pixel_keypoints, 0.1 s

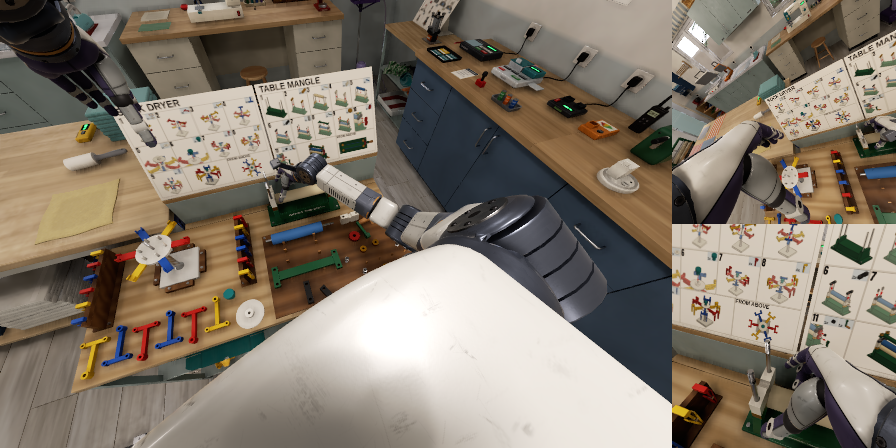R -208 -131 822, -50 58 64, -28 -81 52, 60, tips 15 -4 125, 15 98 126, 6 43 73, -10 41 64, -22 39 58. L -317 -166 360, 0 54 84, 63 66 -42, 96, tips 15 12 123, 21 -106 124, 4 -106 125, -13 -107 122, -28 -104 102. Base. Head -39 57. Camera 781, 0 -54 -84

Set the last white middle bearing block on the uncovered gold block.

R465414488451461490450434499t500501500i500501500m500500500r500500502l500500501 L227202498313372499295322499 B500500500 E500500
